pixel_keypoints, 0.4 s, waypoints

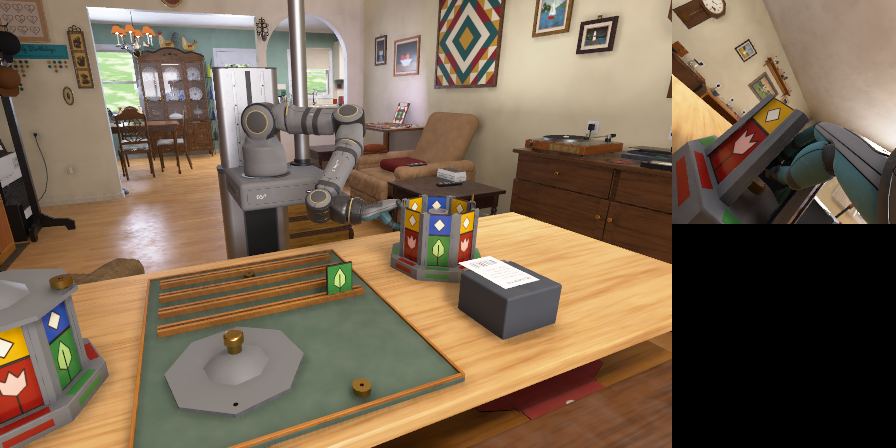R 171 12 912, 73 68 8, 66 -66 -36, 0, tips 13 34 104, 18 47 105, 4 47 105. Base. Camera 381, -2 -95 -32

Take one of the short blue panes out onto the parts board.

R532354442568416443573410445t502511496i499492497m500495498 B500500500
